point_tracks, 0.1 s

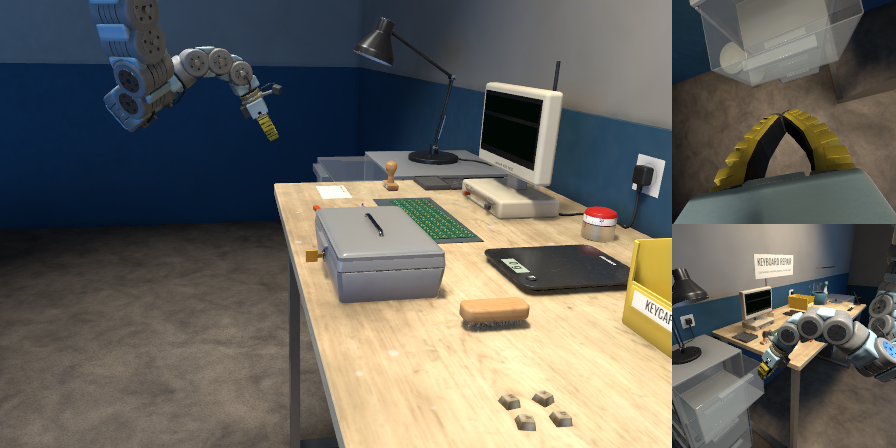R -195 -272 1713, 42 77 47, 20 43 -88, 0. Base. Camera 1250, 2 -95 -31
0: (254.1, 102.4, 1.657)
1: (272.6, 135.1, 1.722)
2: (273.2, 137.0, 1.704)
base: (0.000, 0.000, 0.000)

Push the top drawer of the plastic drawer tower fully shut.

0: (261.8, 117.0, 1.680)
1: (279.2, 149.0, 1.746)
2: (279.9, 150.9, 1.728)
